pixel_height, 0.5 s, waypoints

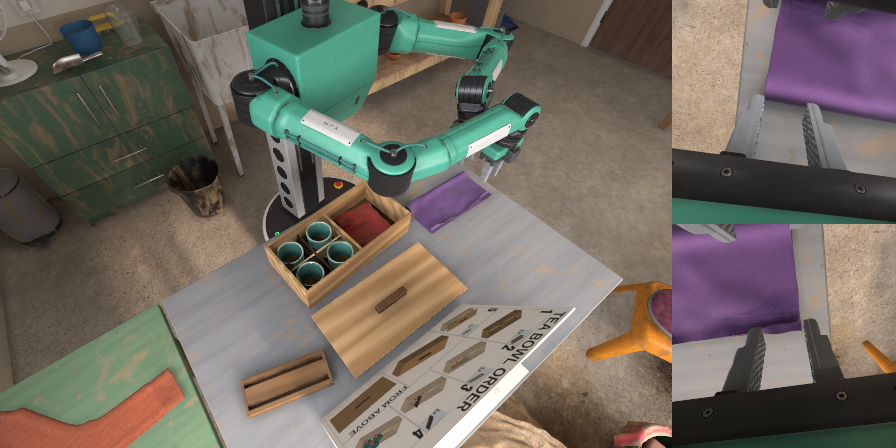R 429 724 722, -3 100 -2, 81 4 59, 34. L 377 726 793, 12 97 -22, -81 -3 -58, 34. Base. Camera 800, -2 80 60, 100 3 0

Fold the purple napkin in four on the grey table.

R483188013500501500500 L462171014500503499500 B500500500
